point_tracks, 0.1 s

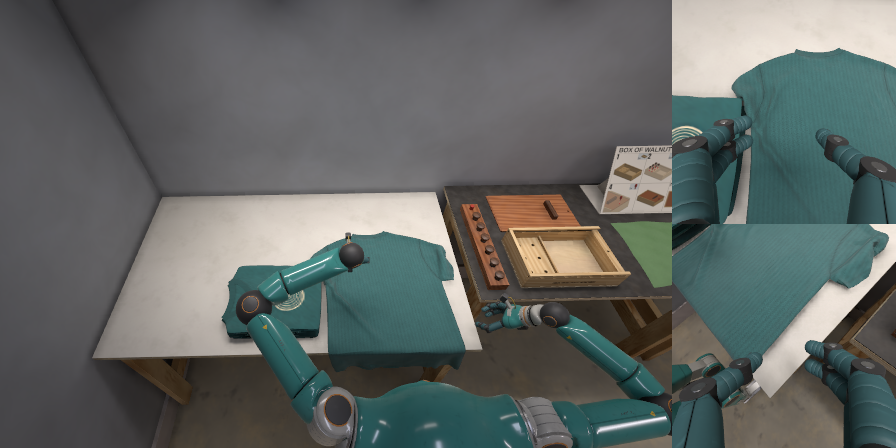R 501 319 1164, -50 26 82, 66 -50 56, 46, tips 0 -32 145, 12 31 146, -12 31 146. L 43 131 1198, 0 18 98, 100 -1 1, 69, tips 0 44 145, 12 -43 146, -12 -42 146. Base. Camera 1201, -1 -65 -76
0: (515.7, 315.7, 1.065)
1: (478.5, 323.5, 1.146)
2: (486.7, 310.9, 1.183)
3: (0.000, -0.032, 0.145)
4: (0.012, 0.031, 0.146)
5: (-0.012, 0.031, 0.146)
10: (348.9, 257.7, 1.080)
11: (360.2, 260.4, 1.198)
12: (334.7, 260.7, 1.198)
13: (0.000, 0.044, 0.145)
14: (0.012, -0.043, 0.146)
15: (-0.012, -0.042, 0.146)
base: (0.000, 0.000, 0.000)

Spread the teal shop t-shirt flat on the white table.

0: (511.5, 311.0, 1.078)
1: (474.5, 318.3, 1.158)
2: (483.7, 307.5, 1.195)
5: (-0.012, 0.030, 0.146)
10: (348.8, 257.8, 1.080)
11: (360.1, 260.5, 1.199)
12: (334.6, 260.8, 1.198)
15: (-0.012, -0.043, 0.146)
